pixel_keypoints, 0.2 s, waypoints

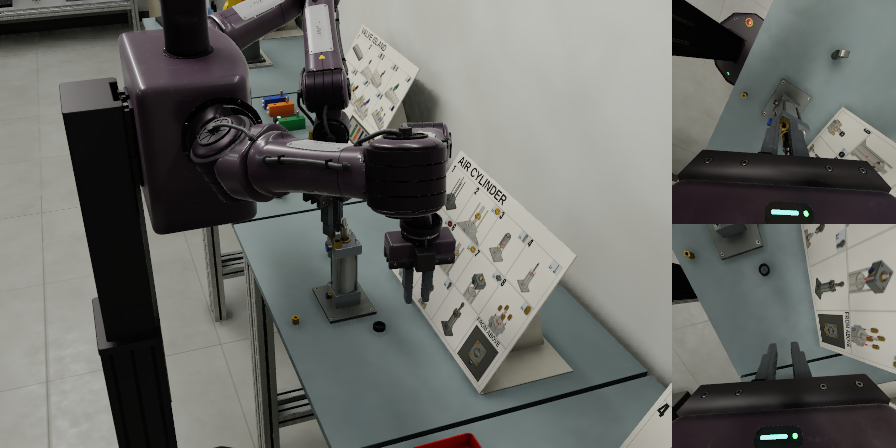R 139 122 1330, 0 85 52, 99 -8 13, 19. L -8 6 1515, 0 86 52, 69 -37 62, 12. Base. Camera 966, 0 -86 -52

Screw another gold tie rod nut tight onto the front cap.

R583516499568605500590602500 L495422500501503495490504506 B500500500
